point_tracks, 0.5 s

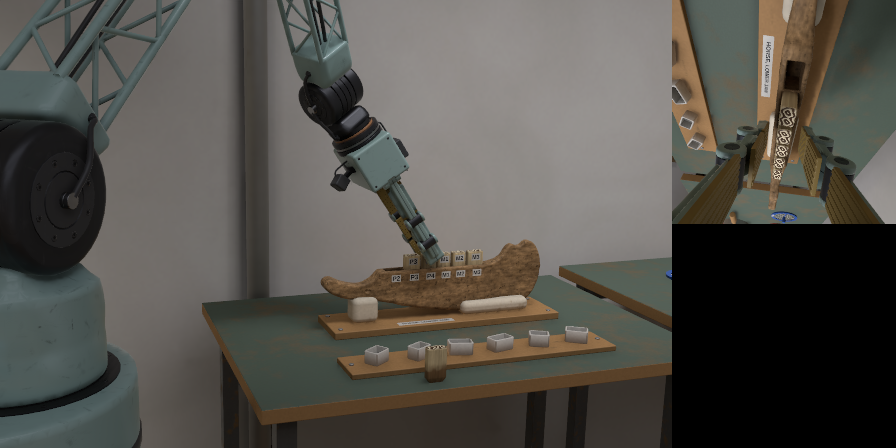R 165 43 1619, 51 79 33, -30 -19 94, 40. Base. Camera 516, 1 -98 -20
0: (392.2, 194.3, 1.580)
1: (430.5, 249.8, 1.591)
2: (417.8, 242.8, 1.647)
base: (0.000, 0.000, 0.000)

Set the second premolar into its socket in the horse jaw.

0: (388.0, 183.3, 1.568)
1: (426.6, 239.2, 1.579)
2: (414.0, 232.5, 1.635)
